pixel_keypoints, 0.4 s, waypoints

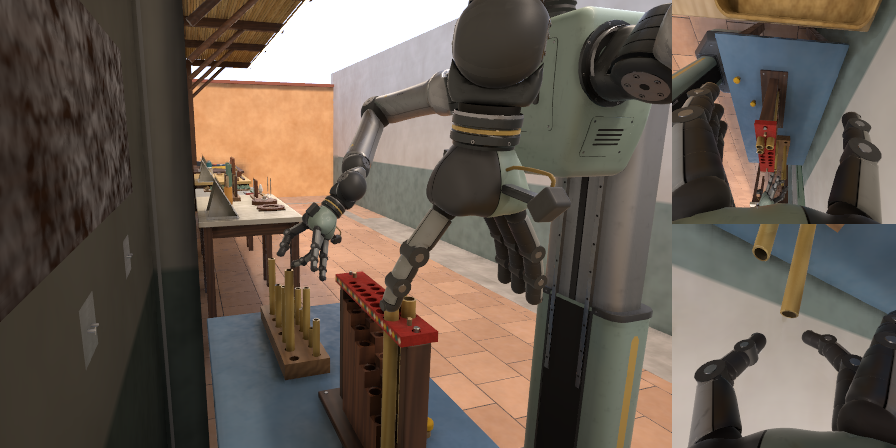R -111 78 1060, -64 74 -20, 66 39 -64, 39, tips 0 -29 145, 23 100 131, 0 27 146, -23 100 131. L 126 65 448, -4 93 35, -95 7 -30, 126, tips 0 76 145, 23 -74 147, 0 -74 147, -23 -74 147. Base. Camera 567, 0 -98 -20

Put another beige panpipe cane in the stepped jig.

R476479504444535487463548512t500500500i500503497m500500500r500503497 L640422500 B500500500
